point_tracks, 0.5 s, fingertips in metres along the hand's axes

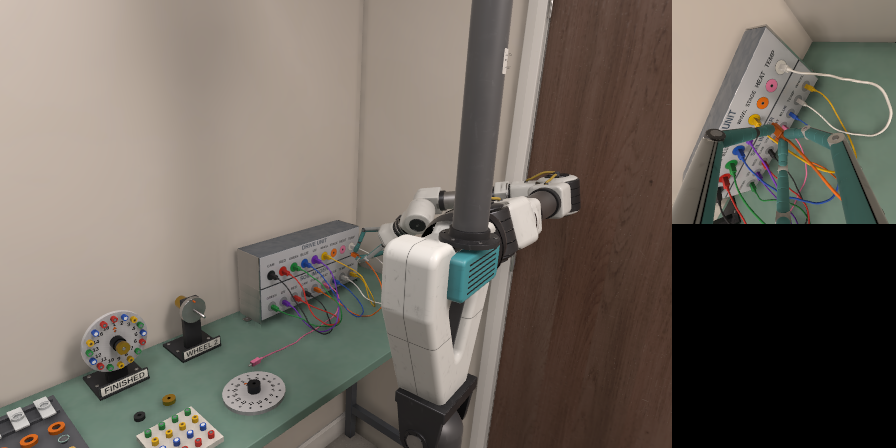R 79 108 1475, -56 44 71, 43 88 -21, 12, tips 0 -23 199, 6 3 198, -7 2 198. Base. Camera 716, 2 -96 -29
0: (381.3, 240.5, 1.390)
1: (356.5, 251.2, 1.478)
2: (360.8, 259.8, 1.471)
3 thumb: (0.000, -0.023, 0.199)
4 index: (0.006, 0.003, 0.198)
5 middle: (-0.007, 0.002, 0.198)
base: (0.000, 0.000, 0.000)

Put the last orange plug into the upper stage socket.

0: (365.1, 241.0, 1.449)
1: (341.6, 249.0, 1.539)
2: (347.3, 261.0, 1.530)
3 thumb: (0.000, -0.023, 0.200)
4 index: (-0.018, -0.001, 0.189)
5 middle: (0.017, -0.001, 0.188)
